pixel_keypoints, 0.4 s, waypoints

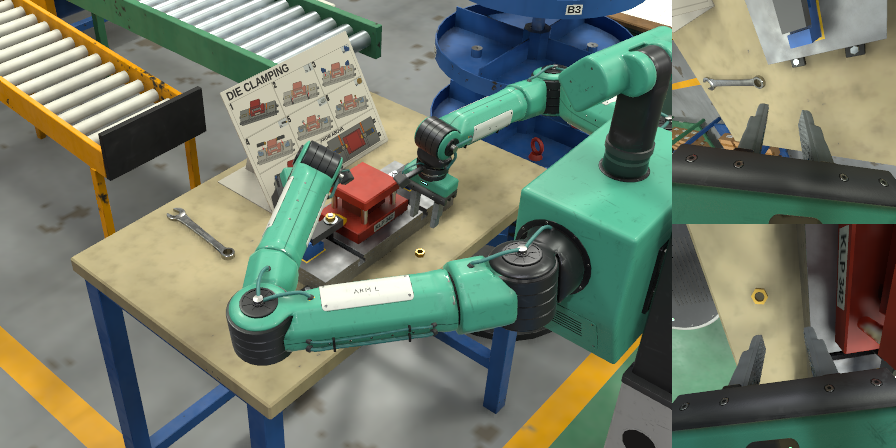R 193 -17 1922, -6 75 66, -77 -45 45, 43. L -108 -1 1750, -36 50 79, 26 86 -43, 34. Base. Camera 1245, -1 -79 -62

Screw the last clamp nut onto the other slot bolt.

R587451494597524493569512490 L457479492438536496427501490 B500500500
